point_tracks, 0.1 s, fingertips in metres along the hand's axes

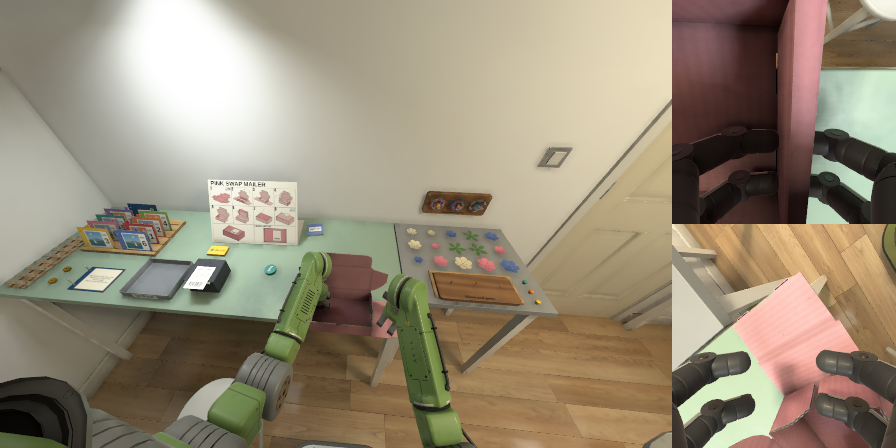R 193 293 736, 10 52 85, -63 69 -34, 46, tips 19 -31 131, 18 31 130, -18 31 130, -18 -31 131. L -86 303 843, -11 71 69, -99 -15 1, 6, tips 18 11 127, 18 -11 126, -18 -10 128, -18 11 128. Base. Camera 789, 0 -76 -65
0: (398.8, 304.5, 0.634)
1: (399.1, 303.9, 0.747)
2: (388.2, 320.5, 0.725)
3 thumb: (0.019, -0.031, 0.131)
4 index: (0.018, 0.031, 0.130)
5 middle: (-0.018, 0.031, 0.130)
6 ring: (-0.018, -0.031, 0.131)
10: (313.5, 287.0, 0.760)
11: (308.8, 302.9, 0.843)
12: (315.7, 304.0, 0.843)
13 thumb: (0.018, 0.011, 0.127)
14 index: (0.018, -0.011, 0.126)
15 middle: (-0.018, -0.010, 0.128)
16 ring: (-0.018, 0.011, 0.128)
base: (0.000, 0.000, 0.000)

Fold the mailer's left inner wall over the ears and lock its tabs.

0: (404.8, 311.7, 0.623)
1: (403.4, 305.4, 0.741)
2: (396.7, 325.2, 0.718)
10: (316.2, 286.4, 0.770)
11: (310.0, 301.8, 0.853)
12: (315.1, 303.0, 0.853)
13 thumb: (0.018, 0.009, 0.126)
14 index: (0.018, -0.008, 0.124)
15 middle: (-0.018, 0.001, 0.123)
16 ring: (-0.018, 0.000, 0.123)
